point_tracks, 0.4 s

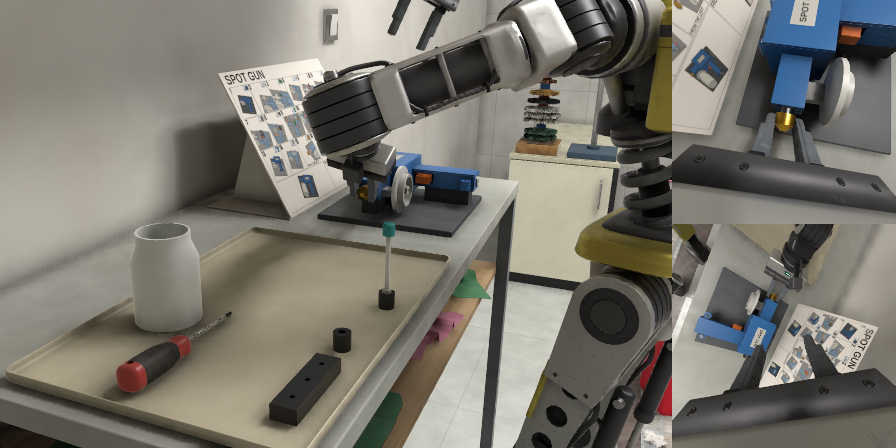R 133 -344 1233, -41 90 13, -85 -33 -40, 54. L 50 -59 1231, 7 58 81, 90 30 -30, 25. Base. Camera 391, 1 -95 -31
0: (435.2, -27.3, 1.218)
1: (423.5, 43.8, 1.248)
2: (390.8, 26.1, 1.218)
10: (359.6, 146.5, 1.134)
11: (373.9, 194.3, 1.225)
12: (351.3, 187.2, 1.238)
base: (0.000, 0.000, 0.000)

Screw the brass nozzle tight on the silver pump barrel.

0: (434.7, -27.0, 1.218)
1: (423.0, 44.1, 1.248)
2: (390.3, 26.4, 1.219)
10: (375.9, 155.0, 1.127)
11: (366.7, 194.3, 1.230)
12: (358.0, 188.1, 1.233)
